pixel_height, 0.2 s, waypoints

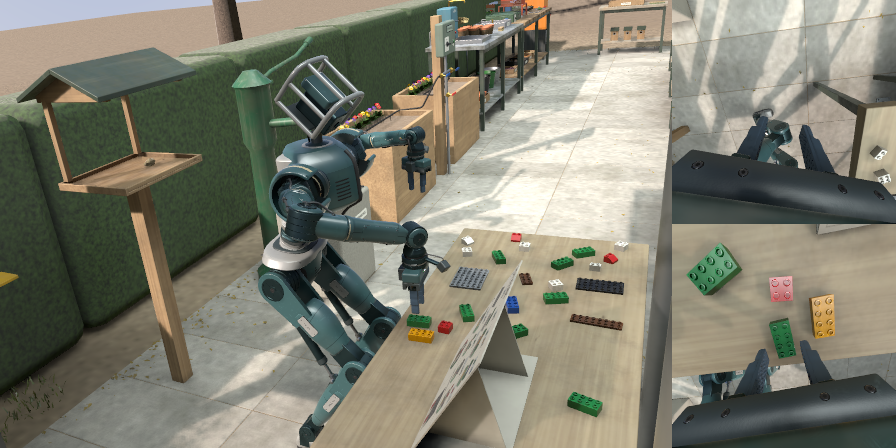R 139 851 1452, 1 100 0, -36 0 -93, 45. L 235 784 2215, -1 100 0, 69 1 -72, 45. Base. Camera 917, -4 38 93, 99 10 0

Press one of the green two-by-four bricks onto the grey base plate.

R417303066500500500500 L416187133
